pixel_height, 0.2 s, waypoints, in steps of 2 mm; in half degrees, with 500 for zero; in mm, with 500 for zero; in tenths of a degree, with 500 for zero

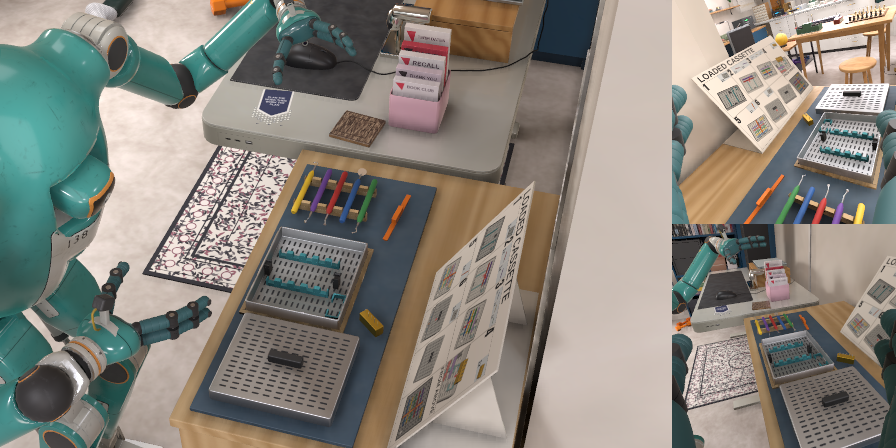R -255 1064 1010, 52 7 85, 85 1 -52, 126, tips 0 -75 146, 12 74 147, -12 74 147. L -44 1064 1595, 28 7 -96, -91 32 -24, 126, tips 0 75 145, 12 -74 147, -12 -74 147. Base. Camera 2110, 0 68 73, 100 0 0

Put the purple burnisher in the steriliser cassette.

R159289523500500500500 L313062522501500502500t500495500i500505500m500505500 B500500500
